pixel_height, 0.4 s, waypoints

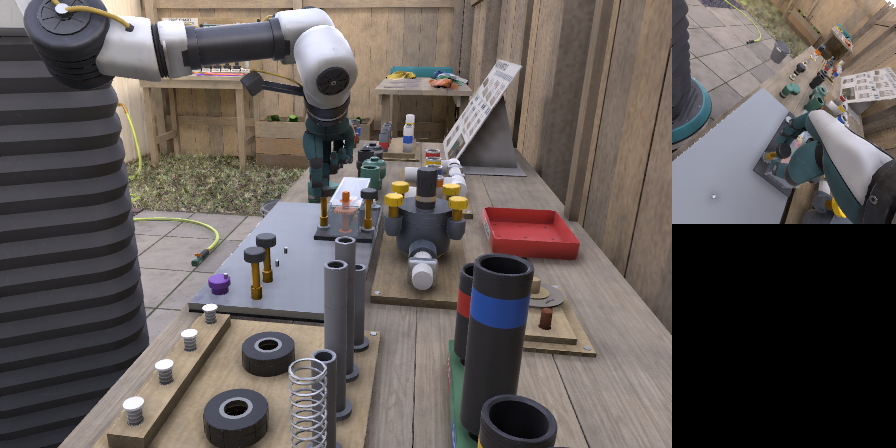R -26 227 836, 0 100 0, 3 0 100, 29, tips 17 27 124, 24 68 126, 7 75 127, -10 40 66, -22 39 59. Base. Camera 326, 0 33 94, 100 0 0

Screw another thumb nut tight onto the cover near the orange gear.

R327185096499500500497t498498500i500499499m499491497r500500500l500500500 B500500499
